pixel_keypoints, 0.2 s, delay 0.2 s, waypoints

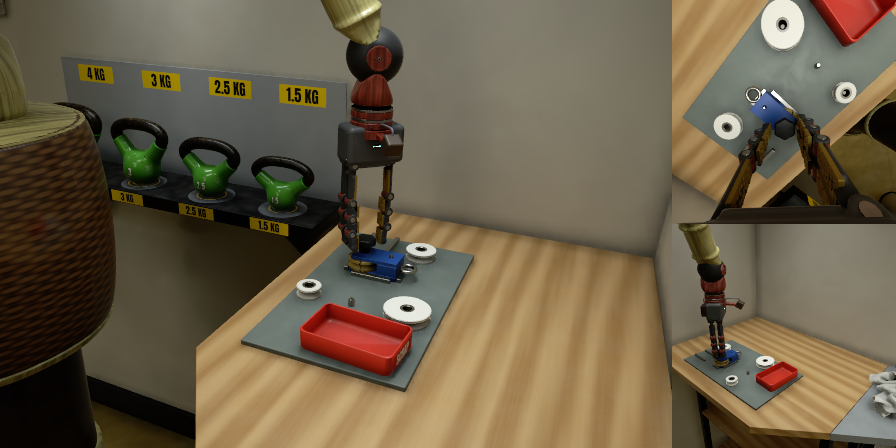R 49 14 936, -2 93 38, -93 12 -35, 42. Base. Camera 1303, 2 -92 -39

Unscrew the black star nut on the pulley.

R532405499546518473512506526 B500500500
